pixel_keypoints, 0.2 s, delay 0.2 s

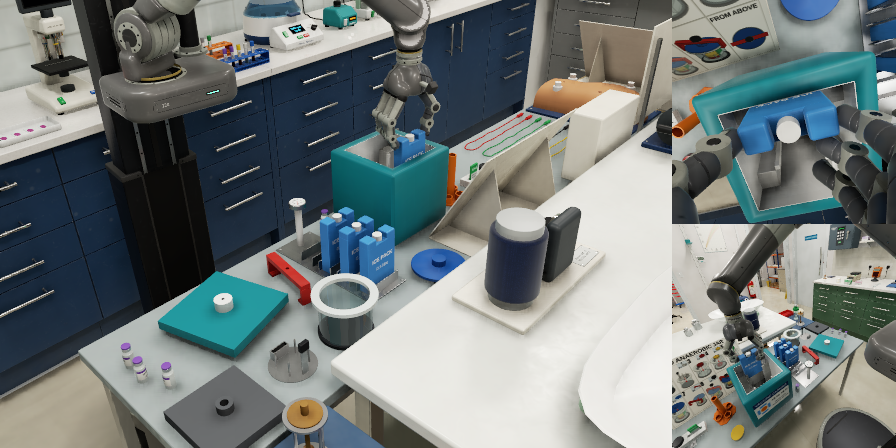R 177 -228 1525, 4 86 52, -89 26 -36, 67, tips 0 -50 176, 30 54 179, 0 41 178, -30 41 178. Camera 868, -4 -86 -52

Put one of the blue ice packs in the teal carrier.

R570326522581389519557399523t500509499i500487499m500500500r500499500
